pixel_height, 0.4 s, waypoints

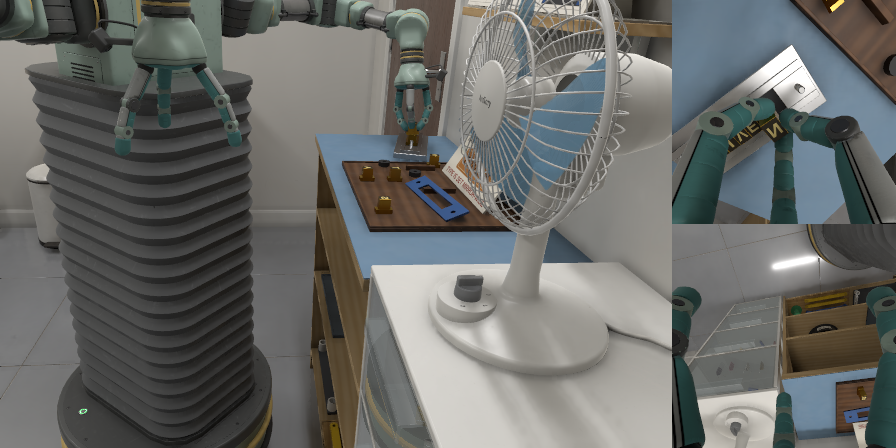R -209 192 706, 0 100 0, 56 0 83, 142, tips 0 -82 147, 71 41 147, -71 41 147. L 213 311 1344, 8 96 -25, -26 -23 -94, 11, tips 0 4 144, 16 -8 149, -16 -10 149. Base. Camera 391, 2 41 91, 100 -5 0

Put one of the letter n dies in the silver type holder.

R174132199500500500500 L412122081498494500489t500497498i483504493m517504493 B500500500
